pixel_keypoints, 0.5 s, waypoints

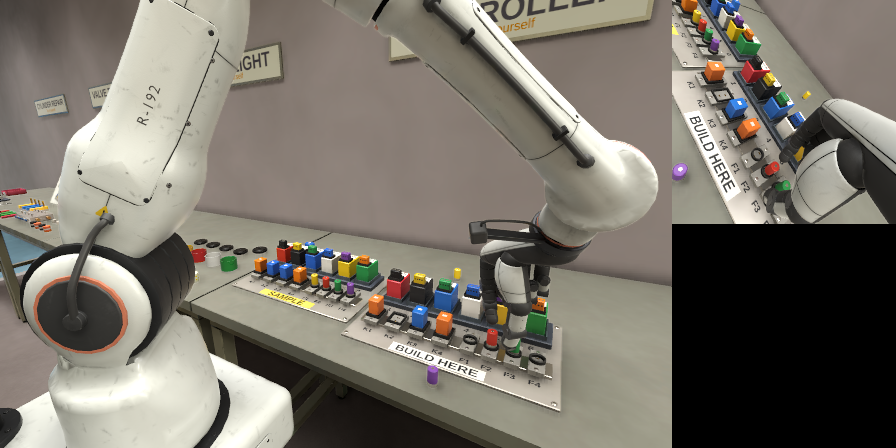R 272 166 546, 5 96 29, 6 -29 95, 26, tips 22 34 177, 22 100 178, 9 62 103, -14 57 93, -30 55 83. Base. Camera 1150, -4 -96 -28

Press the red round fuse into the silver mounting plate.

R671572483669685486659662479t500500500i500499500m500500502r500500500l500500501 B500500500
